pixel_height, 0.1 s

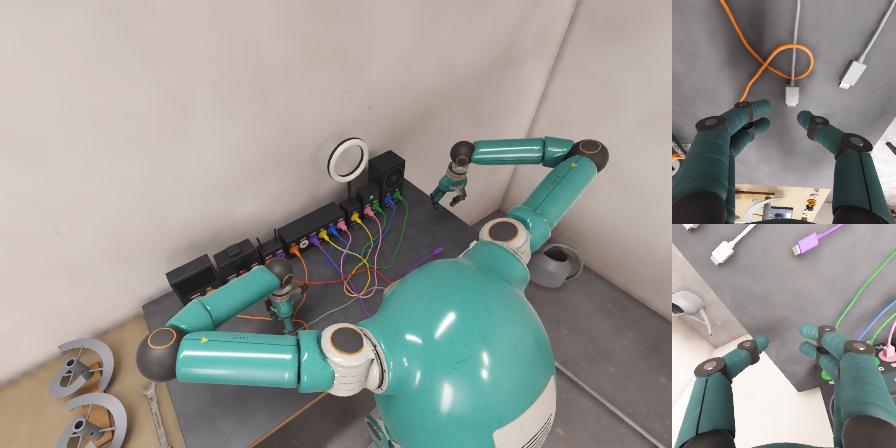R 331 850 895, -2 99 13, -99 0 -16, 34, tips 0 -26 146, 12 25 146, -12 25 147. L -208 916 498, -13 99 -4, 54 3 -84, 29, tips 0 24 145, 12 -23 146, -12 -23 147. Base. Camera 994, -4 72 69, 100 6 0

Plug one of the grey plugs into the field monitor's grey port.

R445203144500500500501t500500500i500499501m500500500 L282325075500498500501t500500500i500500500m500500500
